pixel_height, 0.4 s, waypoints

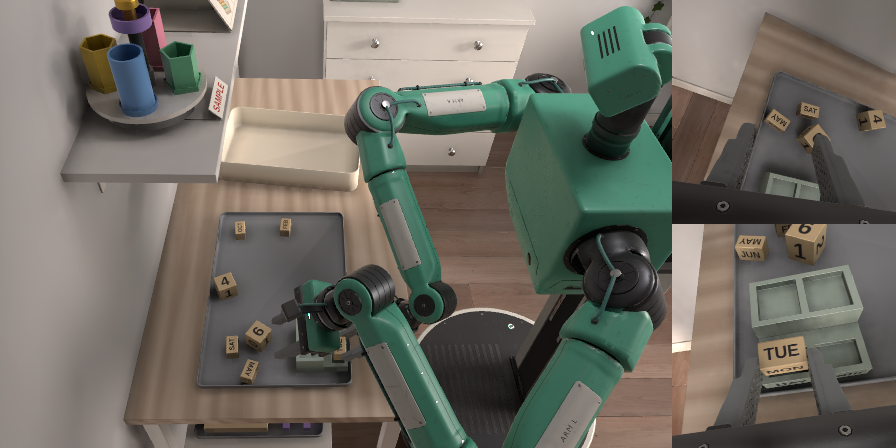R 58 997 567, -71 70 -4, -5 0 100, 39. L -63 846 495, -62 78 9, -14 -22 97, 50. Base. Camera 1060, 3 75 67, 100 -4 0

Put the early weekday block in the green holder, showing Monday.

R346346050500500501490 L280336214 B500500500
